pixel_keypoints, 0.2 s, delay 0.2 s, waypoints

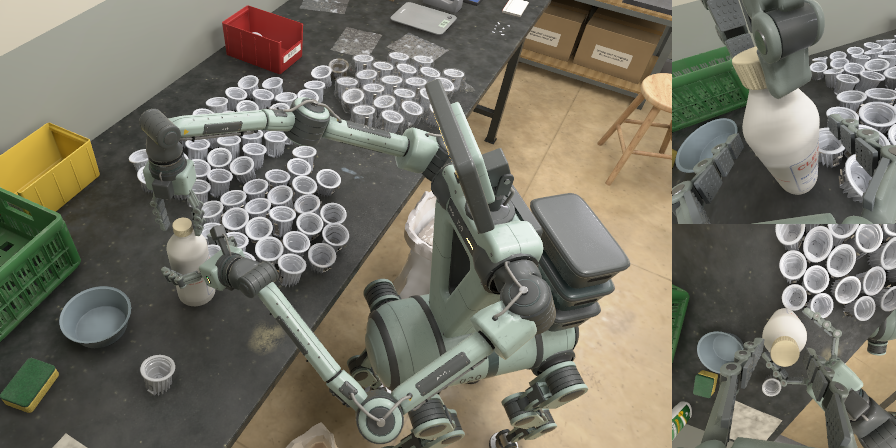R -318 0 1221, -4 68 73, 98 16 -9, 60. L -323 67 1296, -71 -16 68, 64 -55 54, 116. Camera 1140, 4 -68 -73

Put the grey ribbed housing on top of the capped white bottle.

R335429494326489494363498494 L388567495379523495331578495
